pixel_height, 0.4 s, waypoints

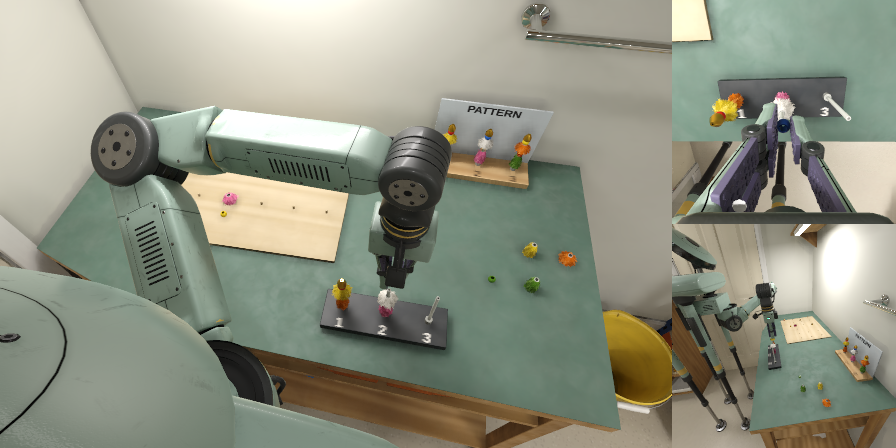R 79 574 305, 0 100 2, 98 0 -22, 12. Base. Camera 738, -2 82 57, 100 2 0

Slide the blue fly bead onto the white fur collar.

R391277163498500500488 B499500500
